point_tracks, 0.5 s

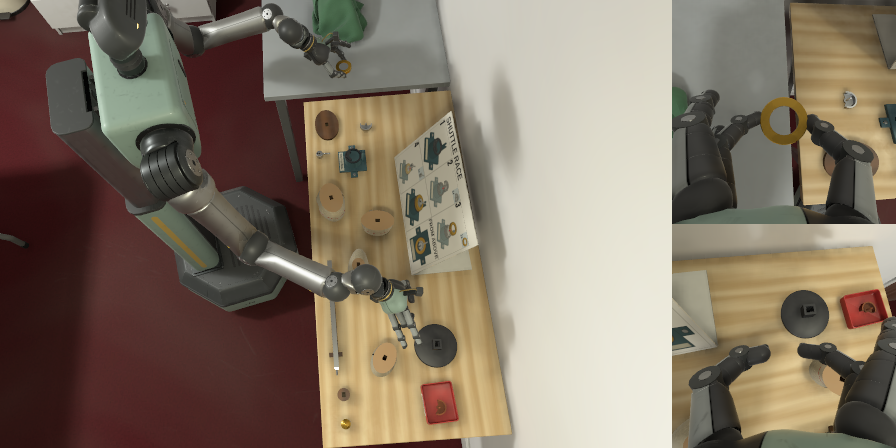R 215 236 1393, 60 42 68, -6 87 -49, 28, tips 0 -24 129, 23 102 130, 0 22 130, -23 103 129. L 23 -540 1715, 71 26 66, -2 94 -35, 46, tips 0 33 144, 23 -78 145, 0 -31 146, -23 -78 145. Base. Camera 1548, -4 -35 -94
0: (389.4, 293.6, 1.312)
1: (412.0, 299.7, 1.405)
2: (412.3, 316.0, 1.381)
3: (0.000, -0.024, 0.129)
4: (0.023, 0.102, 0.130)
5: (0.000, 0.022, 0.130)
6: (-0.023, 0.103, 0.129)
10: (316.0, 48.2, 1.636)
11: (341.4, 73.5, 1.704)
12: (341.7, 57.6, 1.727)
13: (0.000, 0.033, 0.144)
14: (0.023, -0.078, 0.145)
15: (0.000, -0.031, 0.146)
16: (-0.023, -0.078, 0.145)
base: (0.000, 0.000, 0.000)

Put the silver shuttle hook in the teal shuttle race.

0: (379.9, 250.3, 1.338)
1: (402.3, 258.5, 1.431)
2: (403.5, 270.2, 1.413)
3: (0.000, -0.018, 0.127)
4: (0.023, 0.100, 0.132)
5: (0.000, 0.012, 0.128)
6: (-0.023, 0.101, 0.130)
10: (315.9, 48.1, 1.636)
11: (341.4, 71.6, 1.706)
12: (341.6, 59.3, 1.724)
13: (0.000, -0.001, 0.132)
15: (0.000, 0.016, 0.123)
